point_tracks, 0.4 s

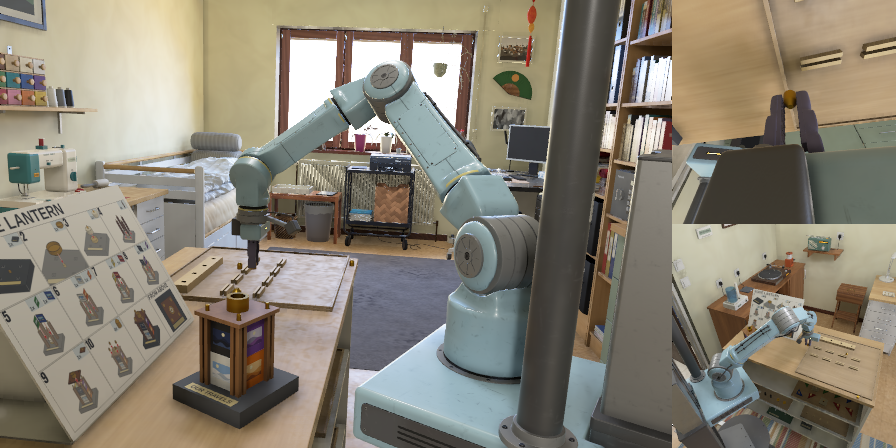R -179 81 1176, -4 98 20, 9 -20 98, 13. Base. Camera 413, 4 -98 -19
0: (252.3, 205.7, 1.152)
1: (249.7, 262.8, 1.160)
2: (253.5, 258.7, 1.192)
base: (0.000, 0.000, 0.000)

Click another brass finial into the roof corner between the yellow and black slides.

0: (243.9, 202.2, 1.050)
1: (242.5, 263.9, 1.064)
2: (245.0, 261.3, 1.084)
